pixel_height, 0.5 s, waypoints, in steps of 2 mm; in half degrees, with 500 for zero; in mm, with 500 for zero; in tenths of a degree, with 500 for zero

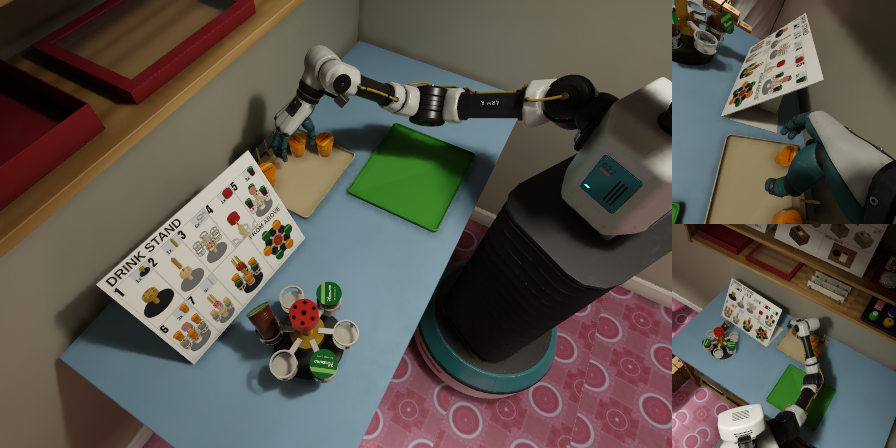R -99 760 717, 2 100 -3, -81 0 -59, 72, tips 15 3 124, 23 90 125, 6 91 125, -10 40 66, -22 39 59. Base. Camera 1745, 0 84 54, 100 0 0

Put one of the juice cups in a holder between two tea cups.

R293130450504517502500t500500500i500501500m500500500r500500500l500500500 B500500500
